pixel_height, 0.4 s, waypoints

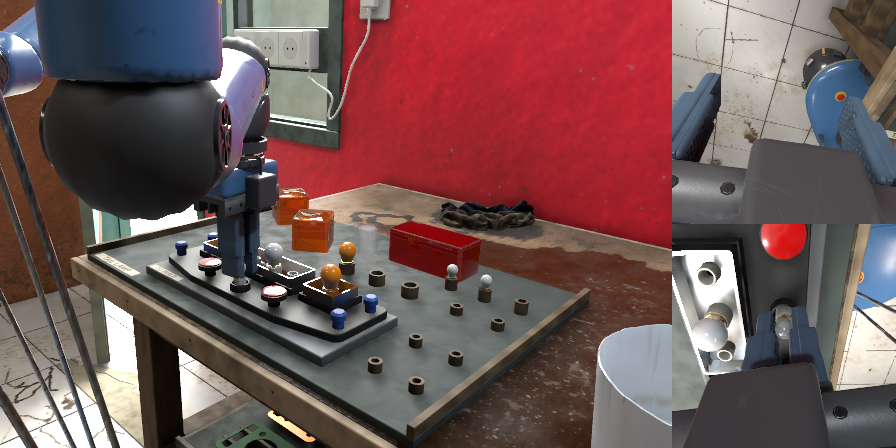R -109 255 638, 0 100 0, -54 0 -84, 13. L -429 175 1002, 0 100 0, 79 0 -61, 94. Base. Camera 320, 1 30 95, 100 -3 0

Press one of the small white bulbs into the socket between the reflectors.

R239264064500501500511 L091140145 B500500500
